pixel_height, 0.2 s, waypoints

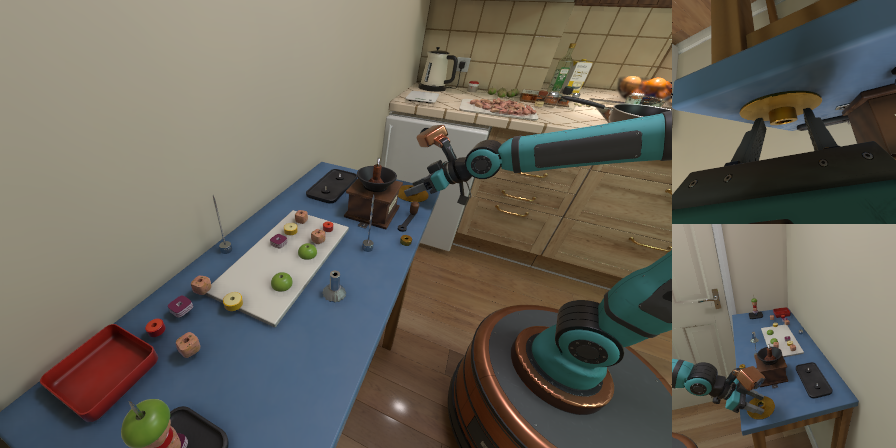R 253 455 824, -63 64 44, -57 0 -82, 53. Camera 475, 2 59 81, 100 -3 0

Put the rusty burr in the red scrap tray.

R413179049500498501500
